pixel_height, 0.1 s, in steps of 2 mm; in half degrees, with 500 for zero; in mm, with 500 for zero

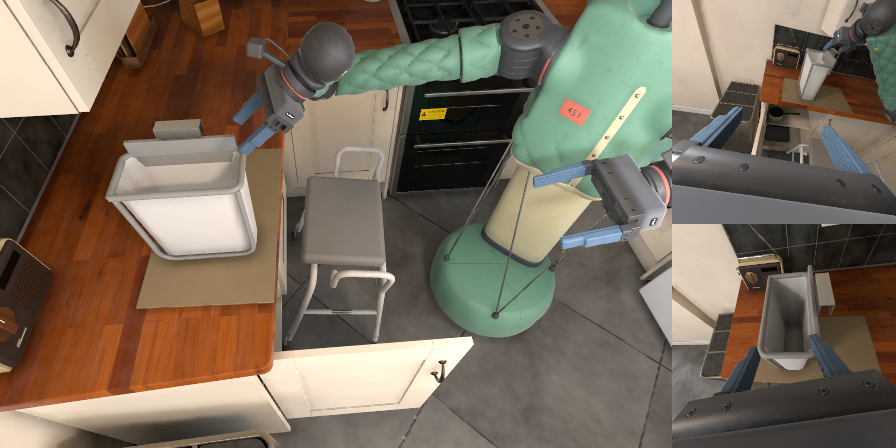R -173 479 551, -75 64 -17, -26 -4 97, 70. L 333 476 366, -93 36 -3, -2 3 100, 110. Camera 1731, -1 81 58, 100 1 0

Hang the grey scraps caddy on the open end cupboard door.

R224150623502509495500 L554208628500500500500
